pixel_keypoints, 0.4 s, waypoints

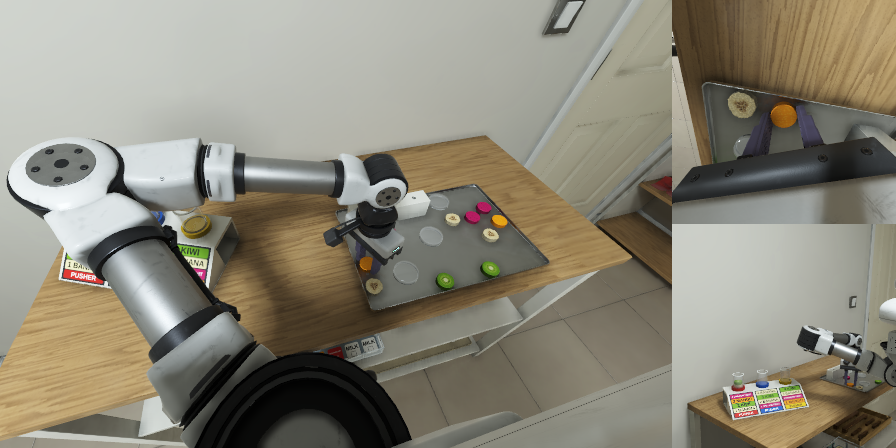R 69 81 572, 0 65 76, -63 -59 50, 35. Base. Head -15 49. Camera 507, 0 -66 -75

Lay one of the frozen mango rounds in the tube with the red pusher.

R523468420527542434511519431
